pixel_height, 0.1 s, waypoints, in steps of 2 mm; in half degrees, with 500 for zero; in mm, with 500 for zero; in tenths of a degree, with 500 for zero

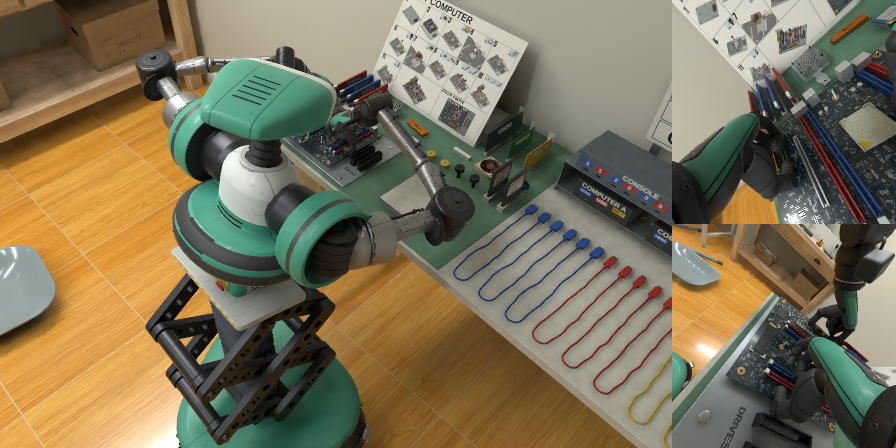R 6 1093 1273, -3 100 1, -64 -3 77, 19, tips 17 23 106, 17 71 108, 6 43 74, -10 40 66, -21 39 59. L -54 1095 1446, -3 100 2, -77 -1 -64, 13, tips 18 -27 108, 18 -65 109, 6 -45 63, -10 -42 56, -22 -42 50. Base. Camera 1964, -1 74 67, 100 1 0

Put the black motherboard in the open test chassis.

R342141446499500499499t500500500i500500500m500500500r500500500l500500500 L319108435499500499487t503477488i504521487m500500500r500501501l500500500 B501501500
